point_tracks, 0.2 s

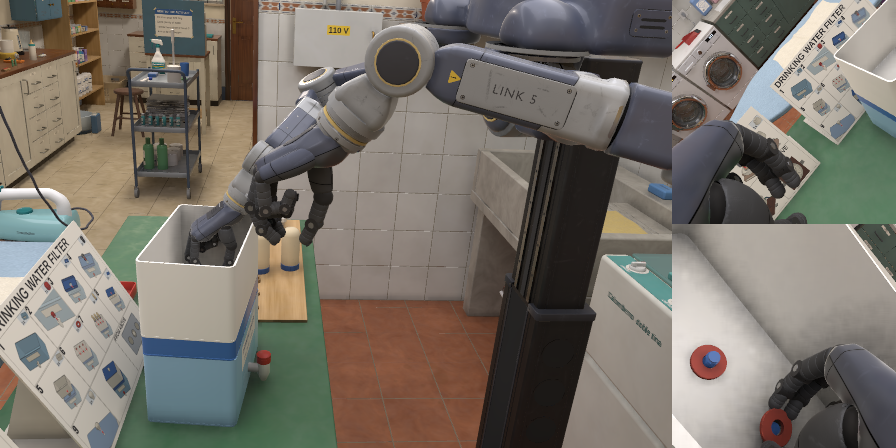R -242 88 1192, -1 89 45, -97 10 -21, 25, tips 15 27 124, 24 66 125, 6 66 125, -10 42 57, -22 41 52. L -52 9 700, -6 93 38, 97 15 -21, 20, tips 15 -30 124, 24 -65 126, 6 -65 126, -10 -40 66, -21 -39 59. Base. Camera 740, 6 -93 -37
0: (207.7, 212.9, 1.138)
1: (224.3, 266.2, 1.196)
2: (201.5, 268.7, 1.187)
3: (0.015, 0.027, 0.124)
4: (0.024, 0.066, 0.125)
5: (0.006, 0.066, 0.125)
6: (-0.010, 0.042, 0.057)
7: (-0.022, 0.041, 0.052)
10: (293.8, 129.8, 0.655)
11: (306.9, 233.5, 0.695)
12: (274.5, 228.5, 0.704)
13: (0.015, -0.030, 0.124)
14: (0.024, -0.065, 0.126)
15: (0.006, -0.065, 0.126)
16: (-0.010, -0.040, 0.066)
17: (-0.021, -0.039, 0.059)
base: (0.000, 0.000, 0.000)

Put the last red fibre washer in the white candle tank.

0: (208.2, 213.4, 1.137)
1: (221.0, 267.1, 1.194)
2: (205.9, 268.8, 1.188)
3: (0.015, 0.033, 0.123)
4: (0.023, 0.065, 0.125)
5: (0.006, 0.062, 0.123)
6: (-0.010, 0.043, 0.057)
7: (-0.021, 0.041, 0.052)
10: (293.5, 129.9, 0.655)
11: (306.8, 233.7, 0.695)
12: (274.3, 228.6, 0.704)
